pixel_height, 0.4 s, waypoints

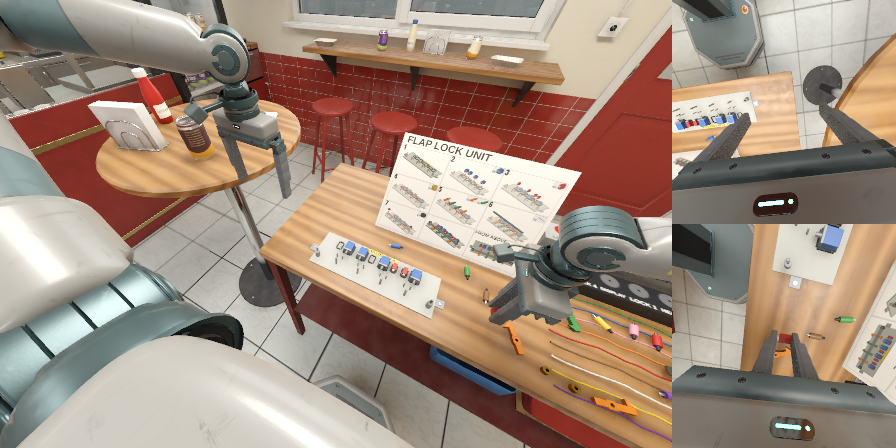R 355 499 186, 1 100 -1, 41 1 91, 25. L -179 345 444, 0 100 0, -88 0 48, 128. Base. Camera 575, 0 74 67, 100 0 0

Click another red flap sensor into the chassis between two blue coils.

R420270077501505501475 L263182229500500500500 B500500500
